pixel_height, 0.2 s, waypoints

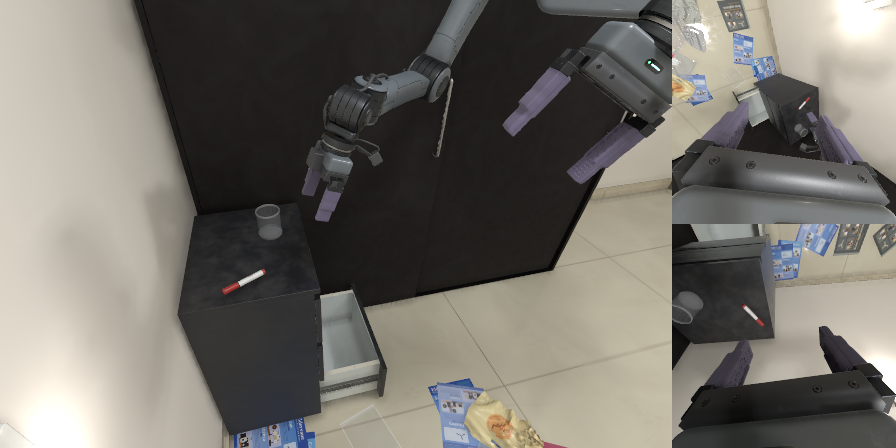R -45 392 620, -35 93 -10, 34 3 -94, 94. L 253 163 377, -51 86 4, -84 -50 18, 94. Base. Camera 733, 0 59 81, 100 0 0

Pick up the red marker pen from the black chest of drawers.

R291203353526418524500 L549146570500499501500 B501500500
